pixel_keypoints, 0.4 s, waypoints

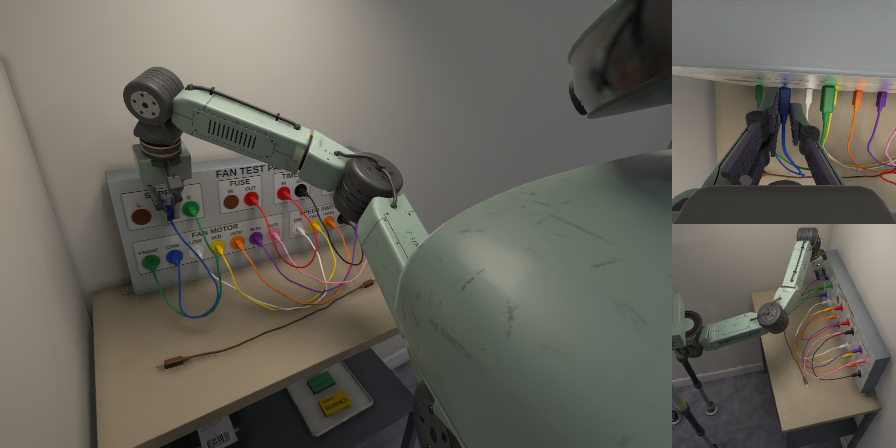R -337 -25 701, -24 70 67, 82 -23 53, 12. Base. Camera 529, 7 -89 -46

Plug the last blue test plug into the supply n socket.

R328410511326481518337478509 B500500500
